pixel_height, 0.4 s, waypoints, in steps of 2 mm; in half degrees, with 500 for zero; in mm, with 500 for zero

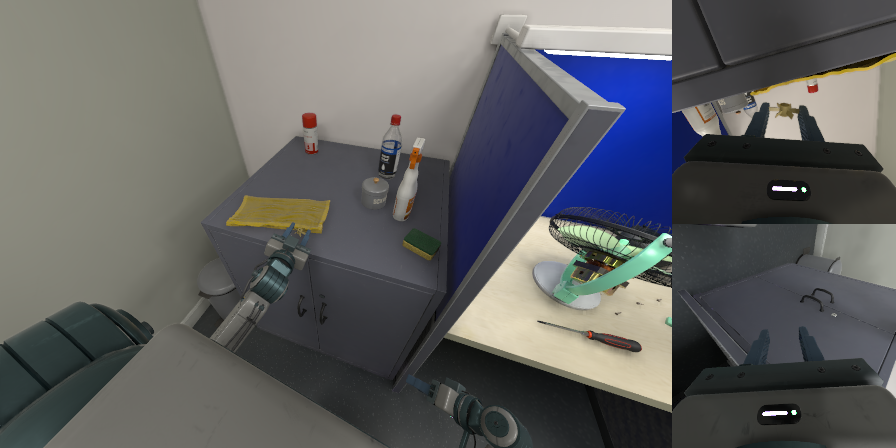R 216 750 163, -53 67 52, -70 -70 18, 42. L -110 520 510, 22 12 97, -91 -33 25, 41. Camera 1465, 0 69 72, 100 0 0

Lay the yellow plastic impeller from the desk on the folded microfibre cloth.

R416383358500500500501 L288222483505509566498
